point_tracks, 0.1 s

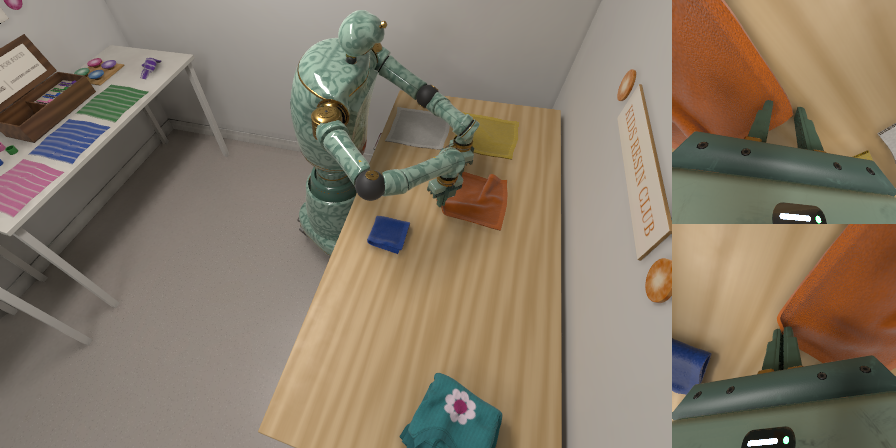R 385 -78 1341, 8 60 80, 92 -34 17, 3. L 484 -212 1464, 10 63 77, -24 -74 63, 31. Base. Camera 1894, -8 -60 -80
0: (445.3, 179.1, 1.245)
1: (437.3, 202.8, 1.339)
2: (442.7, 200.8, 1.343)
10: (460.9, 146.2, 1.371)
11: (453.1, 165.9, 1.480)
12: (458.9, 174.1, 1.447)
base: (0.000, 0.000, 0.000)

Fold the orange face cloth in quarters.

0: (445.5, 179.2, 1.245)
1: (437.5, 202.9, 1.339)
2: (442.6, 200.9, 1.343)
10: (461.1, 146.9, 1.373)
11: (453.6, 167.0, 1.479)
12: (458.6, 174.3, 1.451)
